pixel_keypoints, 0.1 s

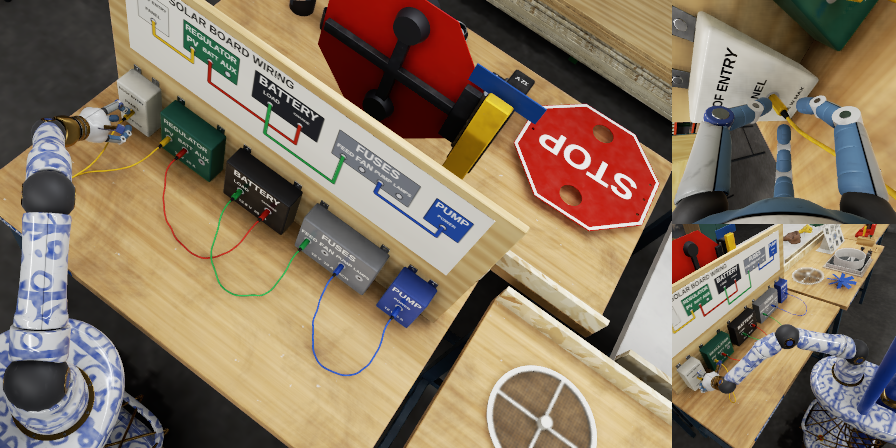R -560 -274 1681, 37 -28 89, -49 75 44, 33, tips 0 -24 147, 21 13 147, -22 12 147. Base. Camera 1523, 21 -46 -86

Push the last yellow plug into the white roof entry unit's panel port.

R254353498290328497282357500t500498500i502501500m498501500 B500500500
